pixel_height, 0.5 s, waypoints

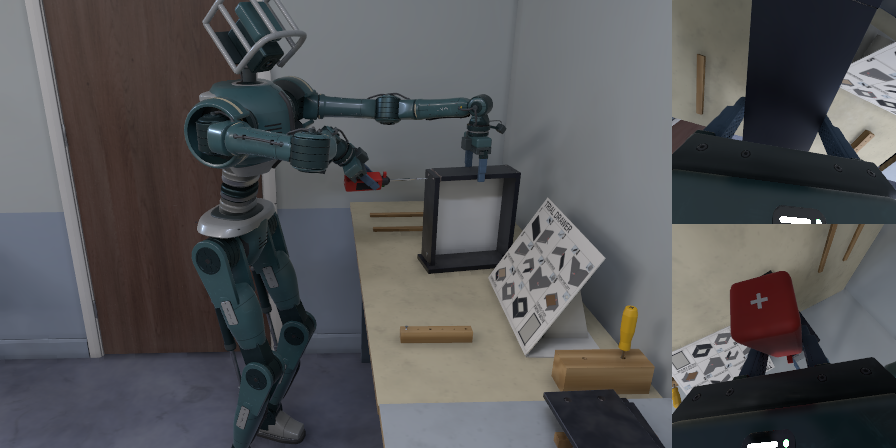R 105 521 1684, 64 67 37, -16 -35 92, 42. L 425 530 1779, -1 100 0, 17 0 -99, 95. Base. Camera 829, 0 36 93, 100 1 0

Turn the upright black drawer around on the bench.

R373179307500499500490 L473171301500500501490 B500500500
